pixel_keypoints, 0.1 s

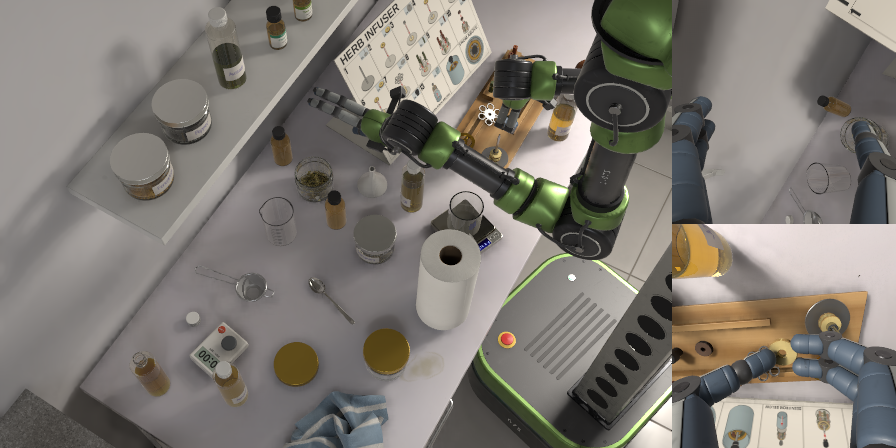R 394 -233 1831, 5 47 88, -51 77 -38, 12, tips 0 -15 129, 12 14 131, -12 14 130. L 6 -213 1594, -71 -32 63, 54 33 78, 126, tips 0 75 145, 12 -74 147, -12 -74 147. Base. Camera 1588, -5 -49 -87

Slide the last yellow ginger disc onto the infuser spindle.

R676299480670343481667353483t500507497i500494497m500495498 L548359500 B500500500
